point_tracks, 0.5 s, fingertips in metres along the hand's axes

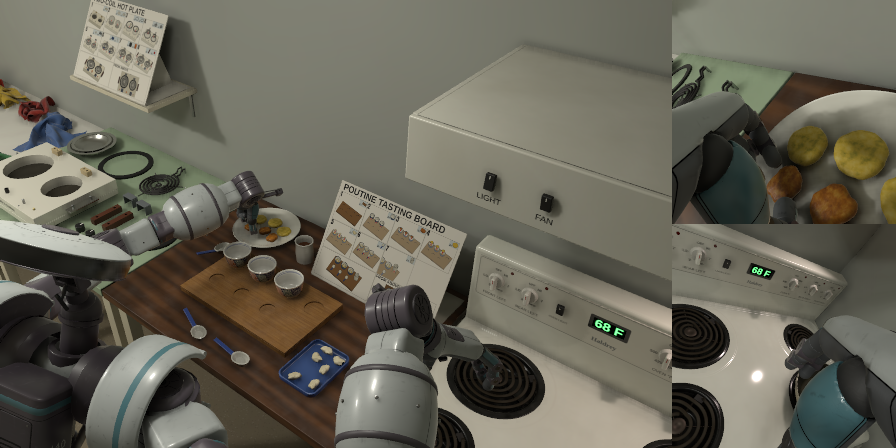R 207 293 1172, 1 82 58, 97 -15 20, 119, tips 21 -14 152, 30 130 154, 6 130 155. L -287 10 2120, 1 82 57, 38 53 -76, 21, tips 24 -29 133, 25 -87 135, 9 -54 93. Camera 1248, -1 -81 -58
0: (454.3, 335.6, 1.103)
1: (412.2, 390.1, 1.158)
2: (482.7, 374.9, 1.186)
3 thumb: (0.021, -0.014, 0.152)
4 index: (0.030, 0.130, 0.154)
5 middle: (0.006, 0.130, 0.155)
10: (245.4, 195.7, 2.051)
11: (250.3, 229.4, 2.104)
12: (246.8, 222.9, 2.135)
13 thumb: (0.024, -0.029, 0.133)
14 index: (0.025, -0.087, 0.135)
15 middle: (0.009, -0.054, 0.093)

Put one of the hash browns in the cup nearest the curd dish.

0: (454.3, 335.6, 1.103)
1: (412.1, 390.1, 1.158)
2: (482.6, 374.8, 1.186)
10: (245.5, 196.7, 2.053)
11: (250.3, 230.3, 2.107)
12: (247.0, 223.9, 2.137)
13 thumb: (0.024, -0.031, 0.133)
14 index: (0.025, -0.085, 0.135)
